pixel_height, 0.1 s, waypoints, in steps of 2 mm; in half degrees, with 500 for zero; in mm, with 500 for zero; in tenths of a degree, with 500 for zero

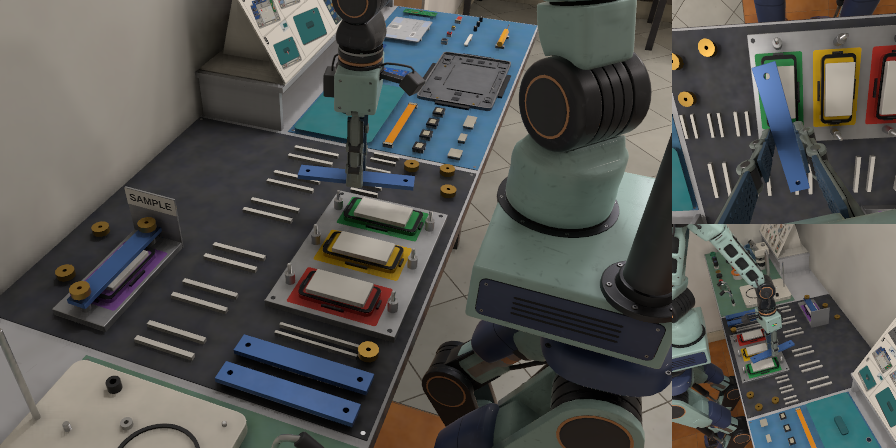R 32 592 900, -1 100 1, -17 1 -99, 29. Base. Camera 1477, 0 62 79, 100 0 0

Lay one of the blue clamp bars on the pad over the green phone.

R379175436499518499490 B500500500
